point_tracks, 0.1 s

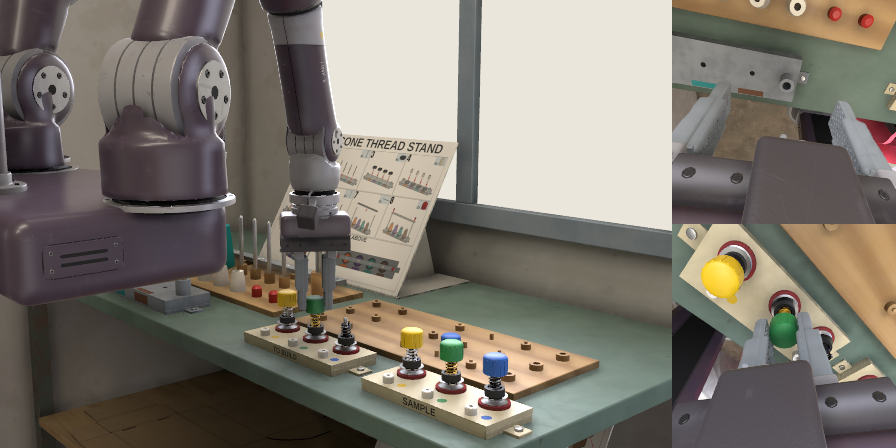R -30 106 1209, 0 99 16, 99 -2 11, 25. L -231 -52 1458, 1 99 17, 64 13 -75, 94. Base. Camera 385, -1 -99 -17
0: (313.7, 214.2, 1.189)
1: (297.9, 298.9, 1.207)
2: (330.1, 298.1, 1.211)
10: (196.3, 121.0, 1.438)
11: (216.8, 195.6, 1.415)
12: (181.5, 189.0, 1.501)
base: (0.000, 0.000, 0.000)

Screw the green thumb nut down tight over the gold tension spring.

0: (314.0, 216.1, 1.189)
1: (307.7, 299.6, 1.213)
2: (320.7, 301.0, 1.206)
10: (196.7, 121.1, 1.438)
11: (217.0, 195.7, 1.415)
12: (181.7, 189.0, 1.501)
